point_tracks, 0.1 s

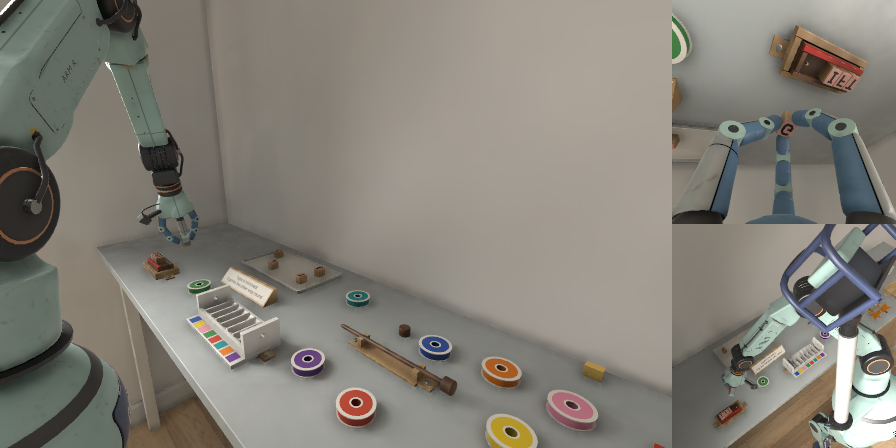R -426 42 936, 0 84 54, -56 -45 70, 18, tips 0 -11 145, 18 9 146, -18 9 146. Base. Camera 372, -2 -97 -26
0: (172.4, 200.6, 0.871)
1: (185.2, 241.3, 0.923)
2: (182.0, 234.8, 0.949)
3: (0.000, -0.011, 0.145)
4: (0.018, 0.009, 0.146)
5: (-0.018, 0.009, 0.146)
base: (0.000, 0.000, 0.000)

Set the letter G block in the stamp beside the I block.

0: (158.6, 203.1, 0.884)
1: (168.2, 245.4, 0.919)
2: (165.9, 242.6, 0.936)
3: (0.000, -0.007, 0.143)
4: (0.008, 0.005, 0.142)
5: (-0.008, 0.005, 0.143)
